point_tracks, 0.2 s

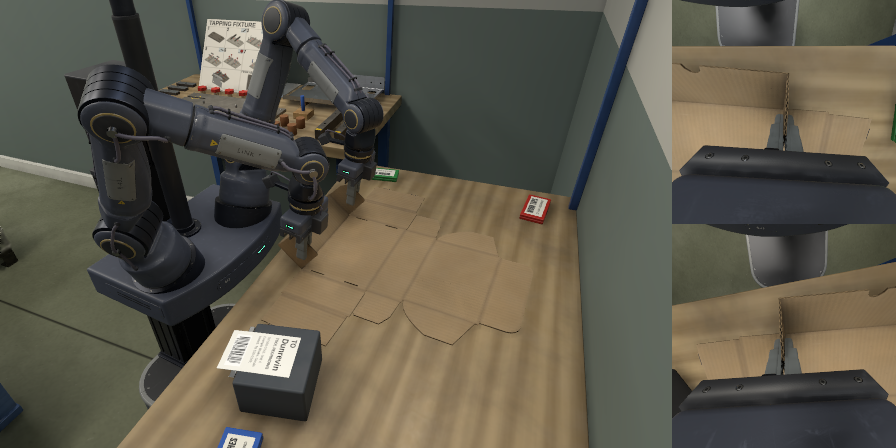R -70 59 930, -8 78 62, 46 -52 72, 2. L 40 -63 1098, -9 78 62, 47 -51 72, 2. Base. Camera 1471, -3 -82 -57
0: (304.5, 205.4, 0.856)
1: (299.5, 253.9, 0.922)
2: (305.0, 247.9, 0.938)
10: (356.7, 155.9, 1.024)
11: (353.0, 195.7, 1.106)
12: (349.1, 199.9, 1.090)
base: (0.000, 0.000, 0.000)

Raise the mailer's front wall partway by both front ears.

0: (321.6, 214.4, 0.847)
1: (304.8, 256.7, 0.921)
2: (309.7, 251.4, 0.935)
10: (370.7, 163.0, 1.015)
11: (356.8, 198.4, 1.103)
12: (353.3, 202.2, 1.089)
